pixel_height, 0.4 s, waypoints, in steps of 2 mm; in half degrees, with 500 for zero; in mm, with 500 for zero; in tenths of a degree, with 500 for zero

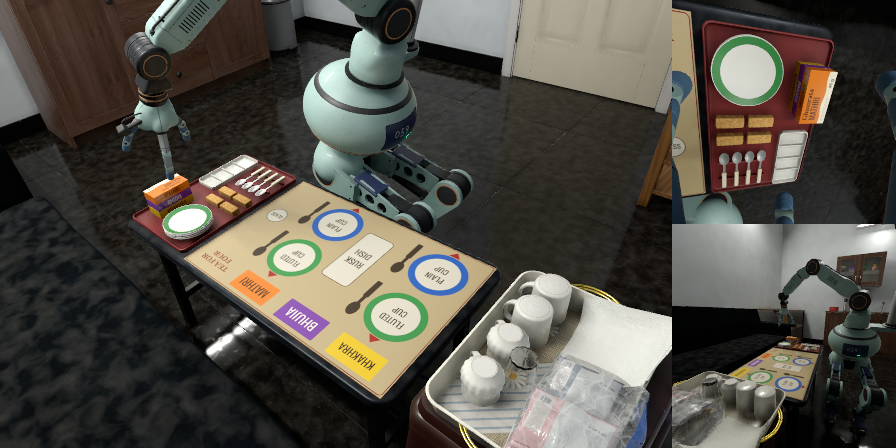R -464 569 1050, -23 96 17, -42 -26 87, 142, tips 0 -82 147, 71 41 147, -71 41 147. Base. Camera 1240, -5 62 79, 100 8 0

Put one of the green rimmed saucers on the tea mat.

R162153331474547479500t500500500i500500500m500500500 B500500500
